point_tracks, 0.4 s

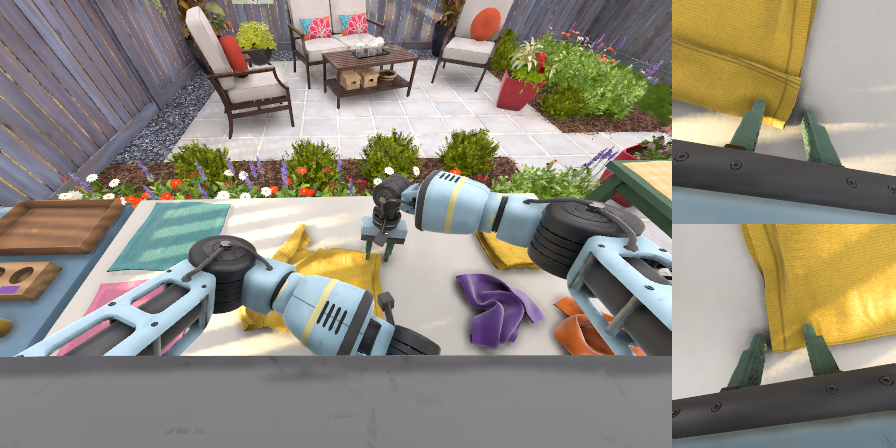R 117 91 653, -6 78 62, -99 -10 3, 42. L 101 268 511, 0 38 92, 99 10 -4, 42. Base. Head 0 52. Camera 1363, 0 -62 -78
0: (383.9, 222.0, 0.579)
1: (386.6, 256.1, 0.652)
2: (365.0, 253.8, 0.654)
10: (392.8, 350.2, 0.400)
11: (394.0, 344.7, 0.509)
12: (366.3, 341.2, 0.512)
base: (0.000, 0.000, 0.000)
head: (-0.001, 0.899)

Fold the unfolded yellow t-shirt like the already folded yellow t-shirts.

0: (381.0, 222.4, 0.581)
1: (382.8, 256.2, 0.654)
2: (363.8, 254.2, 0.656)
10: (387.9, 349.7, 0.401)
11: (389.1, 344.2, 0.511)
12: (364.7, 341.2, 0.513)
head: (0.001, 0.898)
